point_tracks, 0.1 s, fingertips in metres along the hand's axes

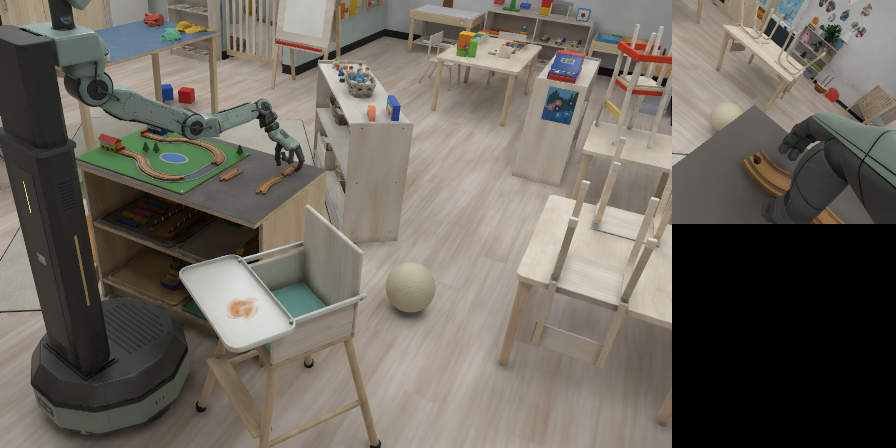R -203 -253 2473, -7 85 51, 92 26 -31, 70, tips 20 11 149, 31 100 150, 8 101 150, -13 48 79. Base. Camera 1095, 7 -86 -51
0: (288.1, 137.5, 2.412)
1: (278.1, 161.4, 2.487)
2: (296.8, 166.1, 2.459)
3 thumb: (0.020, 0.011, 0.149)
4 index: (0.031, 0.100, 0.150)
5 middle: (0.008, 0.101, 0.150)
6 ring: (-0.013, 0.048, 0.079)
base: (0.000, 0.000, 0.000)

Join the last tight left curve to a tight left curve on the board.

0: (287.9, 141.0, 2.421)
1: (279.4, 165.2, 2.493)
2: (295.4, 169.1, 2.470)
3 thumb: (0.020, 0.019, 0.149)
4 index: (0.031, 0.092, 0.150)
5 middle: (0.008, 0.093, 0.150)
6 ring: (-0.013, 0.049, 0.079)
